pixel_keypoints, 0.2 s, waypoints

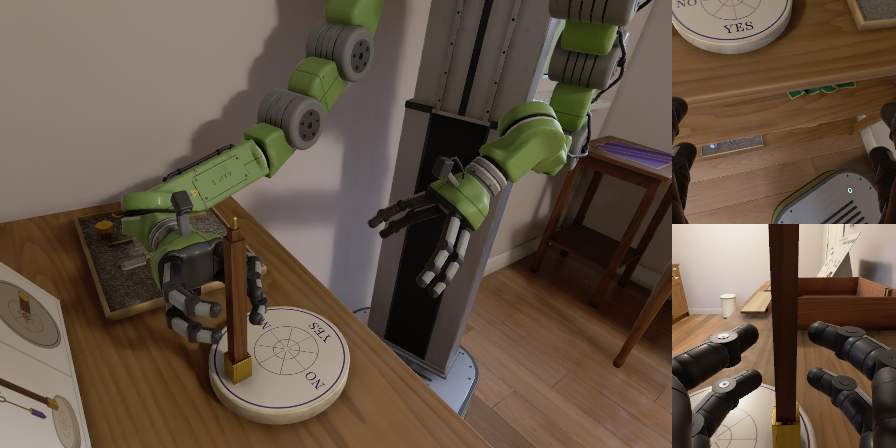R -112 95 459, 63 44 -64, -77 24 -59, 33, tips 19 -25 147, 18 25 147, -18 25 147, -18 -25 146. L 104 44 643, -71 69 12, -39 -53 75, 126, tips 18 74 147, 18 -74 147, -18 -74 147, -18 74 147. Camera 430, 10 -86 -49

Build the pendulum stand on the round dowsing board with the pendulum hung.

R347538521411600527364628523t500500500i500500500m500500500r500500500 L625460500544503500593586500
